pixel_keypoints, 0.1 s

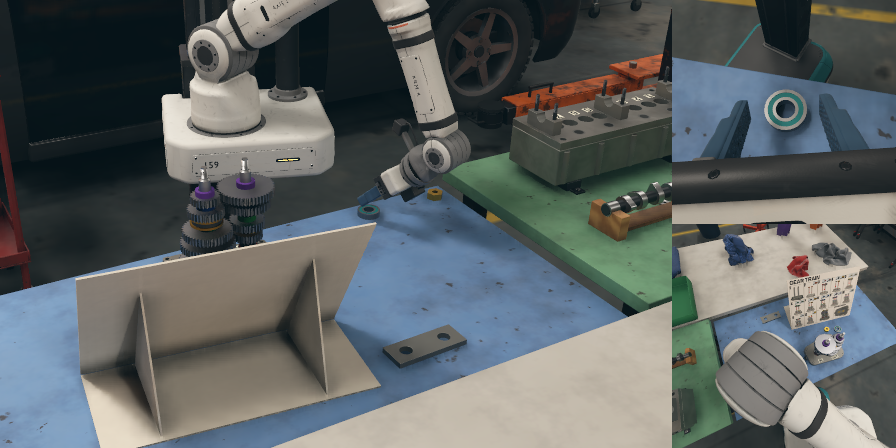R 81 -60 1873, -54 33 77, 70 -33 63, 61. Base. Camera 902, 2 -88 -48

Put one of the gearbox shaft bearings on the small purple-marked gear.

R571434509521476509548457508
